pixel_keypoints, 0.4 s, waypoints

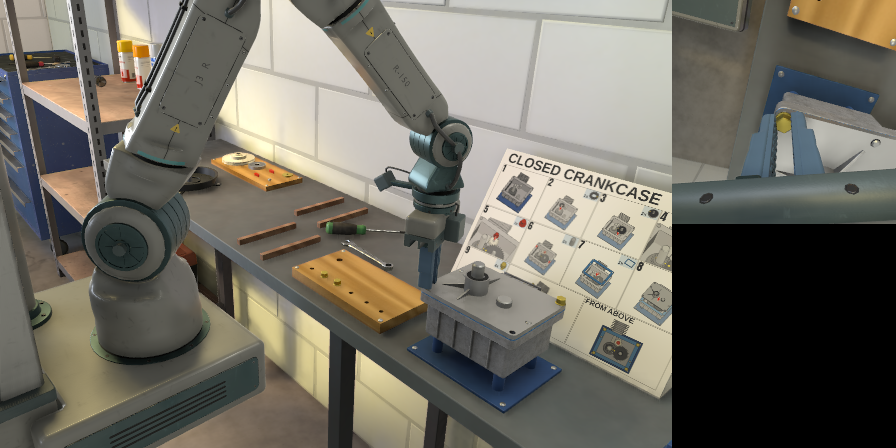R 145 85 907, -2 91 40, 49 -35 80, 11. Base. Camera 582, 2 -91 -40

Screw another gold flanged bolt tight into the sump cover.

R598473500583580511598577490 B500500500
